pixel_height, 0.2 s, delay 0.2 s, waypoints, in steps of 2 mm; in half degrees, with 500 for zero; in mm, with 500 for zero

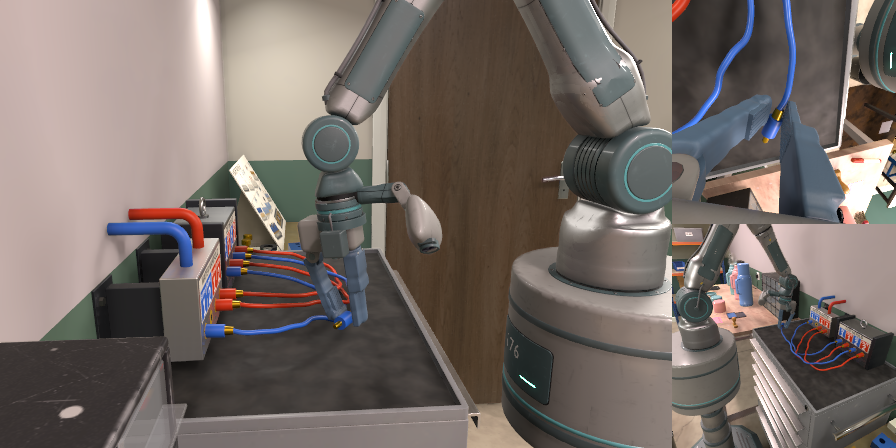R 27 307 694, 14 99 -3, 92 -15 -37, 17. Camera 1336, 0 24 97, 100 0 0

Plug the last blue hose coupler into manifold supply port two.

R328311515501536500493
